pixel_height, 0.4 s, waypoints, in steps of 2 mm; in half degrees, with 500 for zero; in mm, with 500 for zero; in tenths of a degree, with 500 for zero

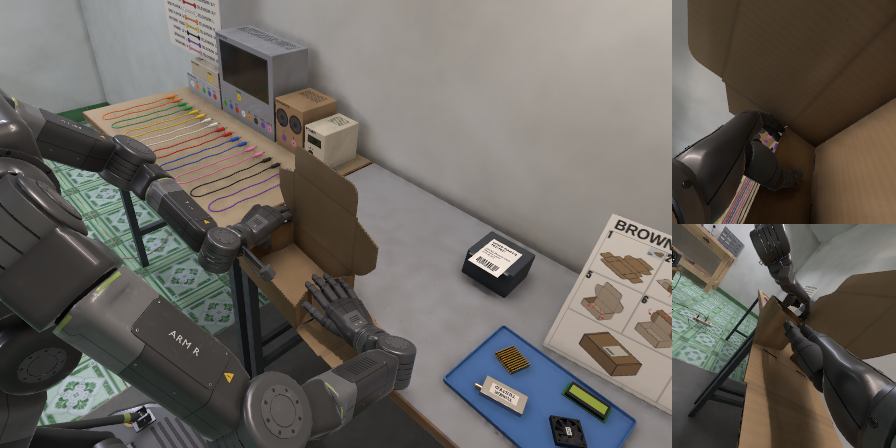R 27 758 618, -24 84 48, -45 -53 71, 29, tips 55 104 75, 27 143 97, 5 153 102, -18 145 97, -40 123 85. L -106 691 842, 11 78 62, -55 57 -61, 62, tips 18 -11 125, 19 -94 125, 6 -82 125, -10 -42 60, -22 -41 54. Base. Camera 1555, 3 61 79, 100 -6 0

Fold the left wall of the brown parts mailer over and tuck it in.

R327330393493500502499t500501500i500497503m500500500r500499502l499485513 L276236426498502503486t497498500i505509501m500500500r500500498l500500499 B500500500
